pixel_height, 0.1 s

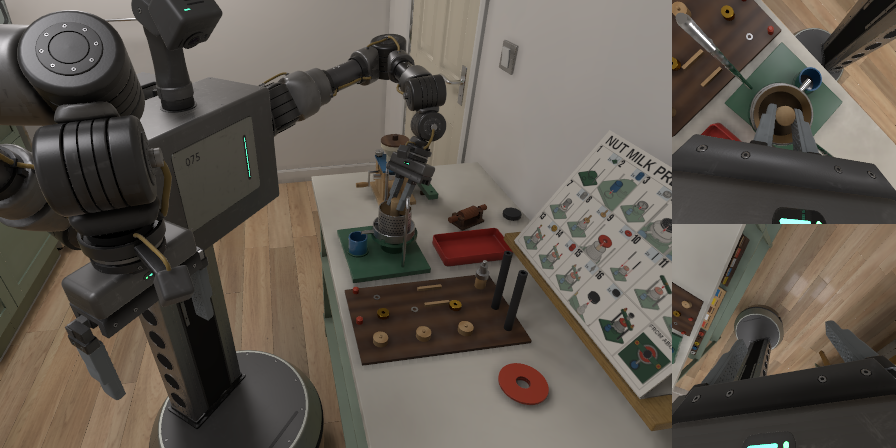R -190 369 323, 0 100 0, -52 0 -85, 110. L 143 614 987, -36 88 -30, -65 0 76, 22. Base. Camera 768, -1 56 83, 100 2 0

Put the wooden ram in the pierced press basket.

R161342398 L395203152500500500478 B500500500
